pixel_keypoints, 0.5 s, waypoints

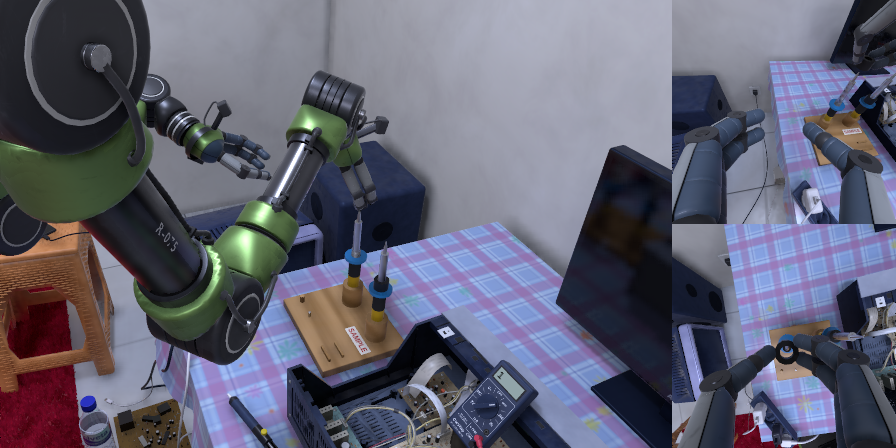R 41 -52 1016, 31 70 64, 33 55 -77, 19, tips 0 -17 146, 12 18 147, -12 19 147. L -143 -110 1112, 82 34 46, 21 56 -80, 41, tips 0 30 146, 12 -29 146, -12 -29 147. Base. Camera 800, 5 -82 -57

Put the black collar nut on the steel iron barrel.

R499405530518479518523489529t500505498i500497499m500496499 L367375500426426498423401502t500500500i500500500m500500500 B500500500
